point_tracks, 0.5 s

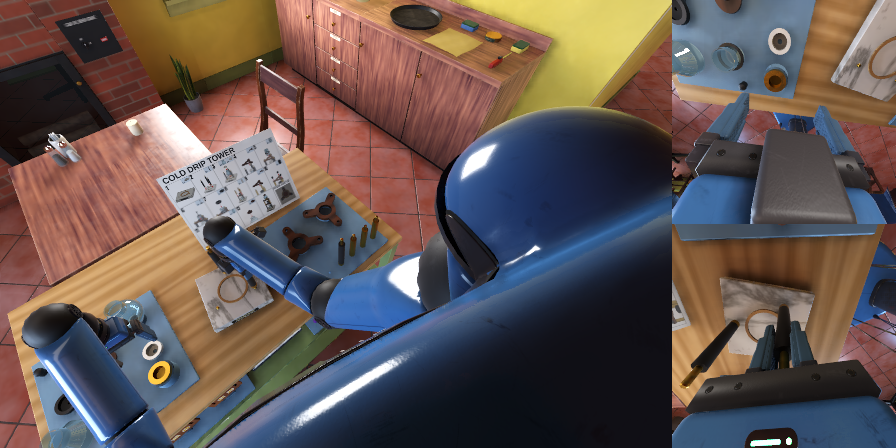R -270 142 870, 0 55 83, 78 52 -35, 21. L -490 299 692, 0 55 83, 77 -53 35, 94. Base. Head -40 56. Camera 964, 0 -55 -83
0: (232.4, 251.5, 0.771)
1: (239.7, 266.6, 0.878)
2: (249.1, 274.5, 0.863)
10: (93.7, 337.6, 0.592)
11: (152.3, 332.9, 0.712)
12: (103.4, 365.9, 0.672)
base: (0.000, 0.000, 0.000)
head: (-0.696, 0.984)

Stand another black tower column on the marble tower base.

0: (234.6, 253.2, 0.780)
1: (243.6, 269.9, 0.883)
2: (248.1, 273.7, 0.876)
10: (93.8, 337.7, 0.592)
11: (152.4, 333.0, 0.712)
12: (103.5, 366.0, 0.672)
